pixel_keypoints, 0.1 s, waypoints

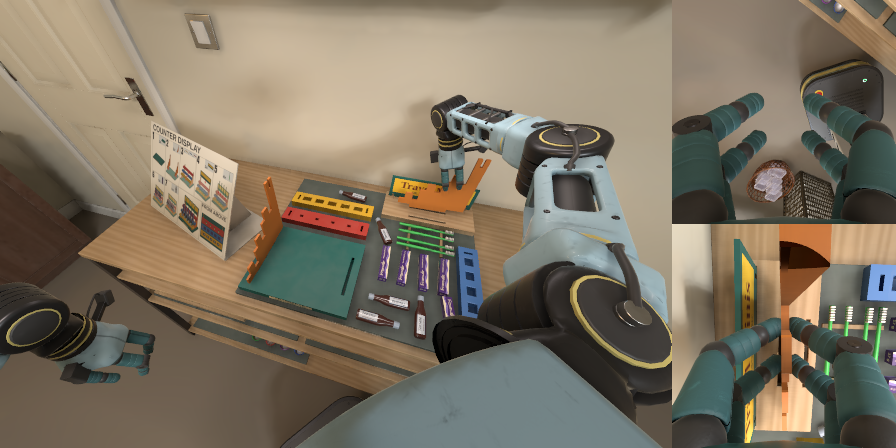R 353 -119 736, 34 69 64, -24 72 -65, 0, tips 19 -7 130, 19 9 131, -19 8 131, -19 -7 130. L -389 263 458, -1 68 73, 97 -18 17, 31, tips 19 23 131, 19 -24 131, -19 -24 131, -19 24 131. Base. Head -33 48. Camera 623, 0 -67 -74

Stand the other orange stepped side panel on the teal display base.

R601393434602441451603448450t500523486i500465473m500465474r500533475 L246677497308701498282711500t500499500i500500500m500500500r500500500 B500500500 E502500
